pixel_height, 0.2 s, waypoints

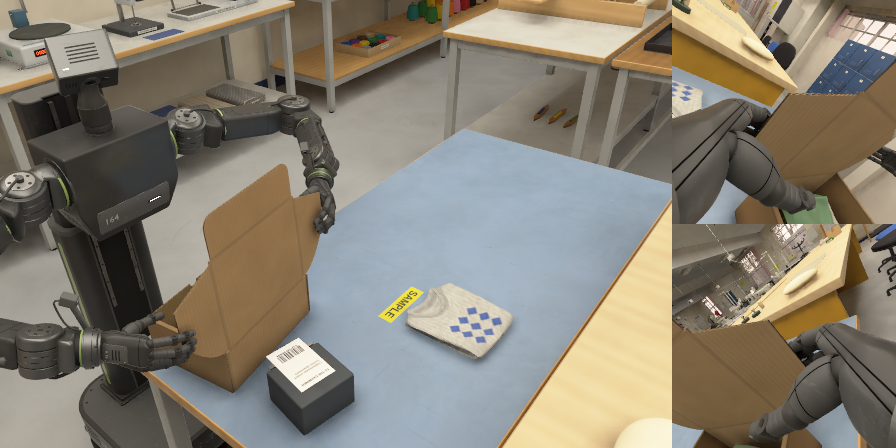R -298 672 732, 62 22 76, 78 0 -63, 71, tips 13 -3 104, 18 78 105, 3 83 105, -10 82 102, -24 82 89. L -97 671 1065, -62 22 -75, -77 0 63, 68, tips 12 -1 105, 18 -81 105, 3 -83 105, -11 -82 102, -24 -83 88. Base. Camera 882, -2 55 84, 100 4 0

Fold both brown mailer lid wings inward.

R176323218490496507478t500512500i500489500m500488500r500488500l500492503 L306213219510495493479t500490500i500513500m500513500r500512500l501510503 B500500500
